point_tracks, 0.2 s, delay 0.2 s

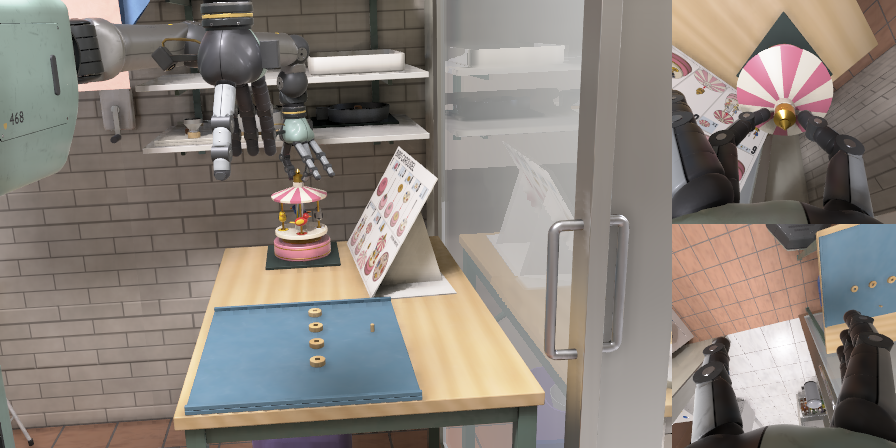R -118 -85 873, 4 96 27, 12 -27 96, 126, tips 0 -75 145, 23 74 147, 0 74 147, -23 74 147. L -97 -126 1845, 5 96 27, -68 -17 71, 31, tips 0 25 145, 23 -103 129, 0 -24 147, -23 -102 130. Base. Camera 591, -4 -96 -27
0: (229.4, 51.2, 0.841)
1: (221.2, 164.6, 0.803)
2: (251.6, 143.0, 0.943)
3: (0.000, -0.075, 0.145)
4: (0.023, 0.074, 0.147)
5: (0.000, 0.074, 0.147)
6: (-0.023, 0.074, 0.147)
10: (294.1, 126.8, 1.813)
11: (290.7, 172.5, 1.863)
12: (303.6, 174.8, 1.827)
13: (0.000, 0.025, 0.145)
14: (0.023, -0.103, 0.129)
15: (0.000, -0.024, 0.147)
16: (-0.023, -0.102, 0.130)
base: (0.000, 0.000, 0.000)

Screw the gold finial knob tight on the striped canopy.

0: (229.5, 51.3, 0.841)
1: (221.3, 164.7, 0.804)
2: (251.6, 143.0, 0.943)
10: (294.5, 126.6, 1.813)
11: (292.9, 172.6, 1.858)
12: (301.6, 174.3, 1.832)
13: (0.000, 0.016, 0.145)
14: (0.023, -0.102, 0.129)
15: (0.000, -0.014, 0.147)
16: (-0.023, -0.102, 0.129)
